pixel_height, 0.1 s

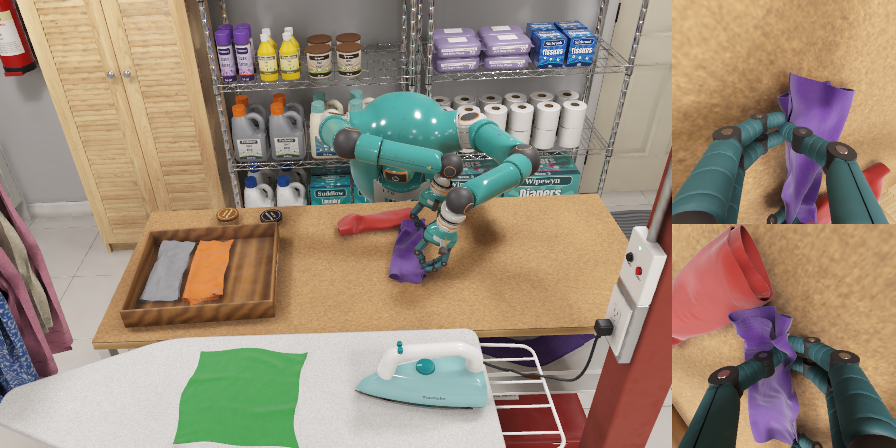R 204 1069 1454, -31 95 6, 94 31 -14, 0, tips 0 -6 142, 12 9 145, -12 8 144. L 195 1073 1284, -33 94 5, -93 -34 14, 0, tips 0 4 142, 12 -7 145, -12 -6 145. Base. Camera 1102, -3 58 81, 100 5 0

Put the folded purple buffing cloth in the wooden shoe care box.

R423229026500500502500t500514492i500487494m500487494 L428265023501500503500t500488493i500511495m500510495 B500500500
